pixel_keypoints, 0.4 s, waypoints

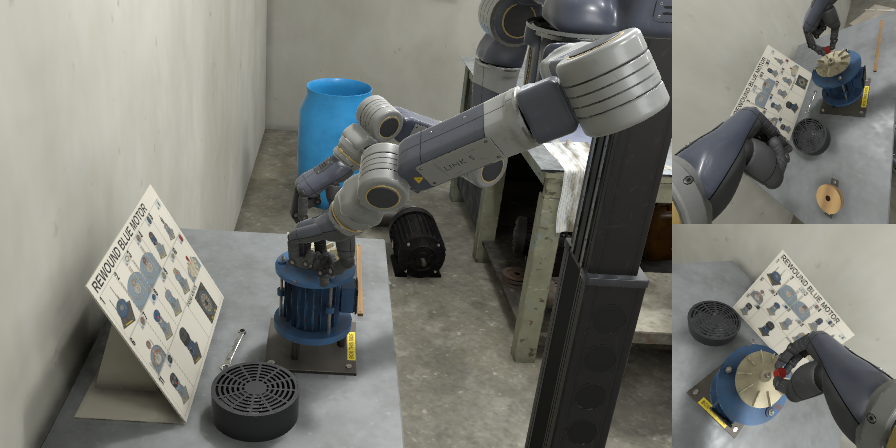R -38 8 1466, -5 90 42, -97 6 -25, 9, tips 15 34 124, 24 58 125, 5 58 125, -10 43 56, -22 42 51. L -18 84 1163, -6 90 43, 69 35 -63, 0, tips 21 -44 80, 17 -48 125, 6 -44 74, -10 -40 66, -22 -39 59. Base. Camera 898, 5 -90 -43

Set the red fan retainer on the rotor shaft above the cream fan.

R482421502483509501473509503t500515495i498492497m500491496r500500500l500500500 L491473500t500500500i500500500m500500500r500500501l500500501 B500500500
